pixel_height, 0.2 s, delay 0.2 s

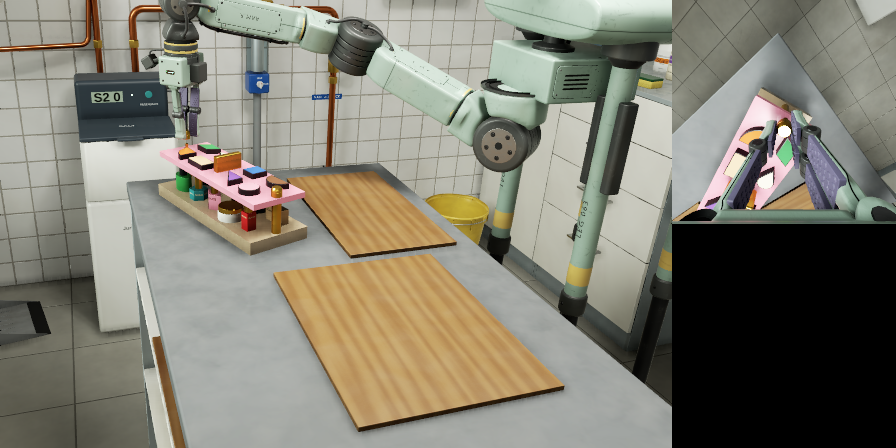R -285 411 1342, 0 100 0, 33 0 94, 18. Base. Camera 545, 2 41 91, 100 -5 0

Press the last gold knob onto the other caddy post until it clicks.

R185130129500500500482
